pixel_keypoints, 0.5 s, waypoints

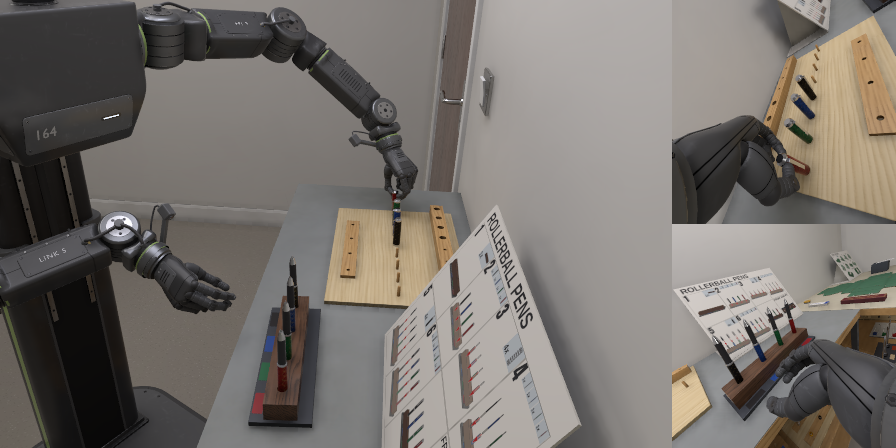R -188 117 938, 79 36 50, 32 45 -83, 26, tips 13 20 104, 20 58 105, 5 59 105, -8 34 55, -18 33 50. L 146 -64 1332, -2 89 46, -58 -39 71, 4, tips 15 -27 90, 15 -50 92, 6 -37 58, -8 -33 52, -17 -33 47. Base. Camera 616, 2 -89 -46

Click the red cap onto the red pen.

R323568502387589503391613498t500500500i500500500m500500500r500500499l500500500 L563380495558448493562453497t502483490i504517489m500500496r500500497l500499497 B500500499
